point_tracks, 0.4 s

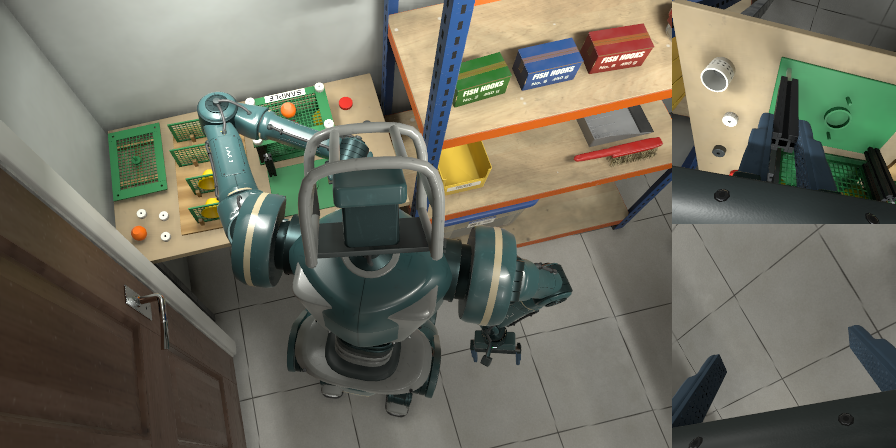R 476 400 1728, 24 66 71, -95 1 31, 110. L 32 -115 1436, 0 14 99, -98 21 -4, 20. Base. Camera 2205, -5 -39 -92
0: (493.6, 336.7, 1.642)
1: (518.4, 359.3, 1.707)
2: (473.0, 356.4, 1.748)
10: (349.5, 164.4, 1.317)
11: (340.2, 178.0, 1.435)
12: (355.8, 174.6, 1.436)
base: (0.000, 0.000, 0.000)

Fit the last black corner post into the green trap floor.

10: (350.1, 171.7, 1.348)
11: (342.0, 184.2, 1.466)
12: (355.6, 181.2, 1.468)
